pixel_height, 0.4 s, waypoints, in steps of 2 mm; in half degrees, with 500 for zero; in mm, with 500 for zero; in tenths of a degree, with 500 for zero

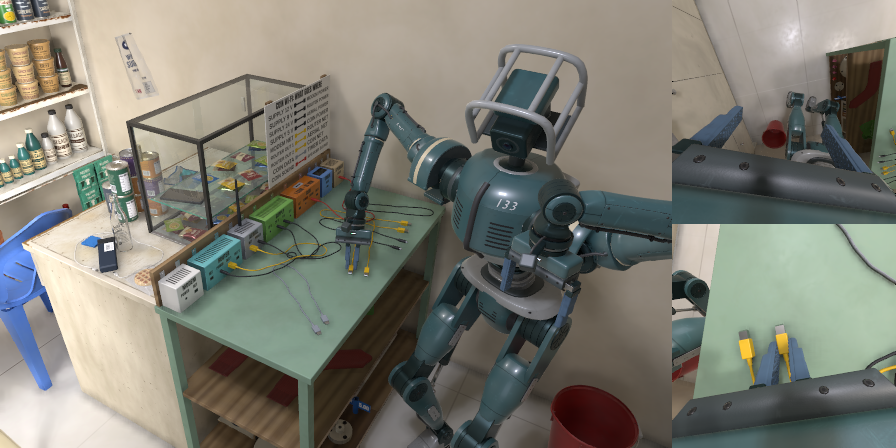R 66 1004 1354, -6 91 -42, -99 0 14, 14. L 370 626 742, 0 100 0, -58 0 82, 110. Base. Camera 1800, 1 53 85, 100 -2 0

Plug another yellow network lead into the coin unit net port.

R346243426500525499486 L531300587 B500500500
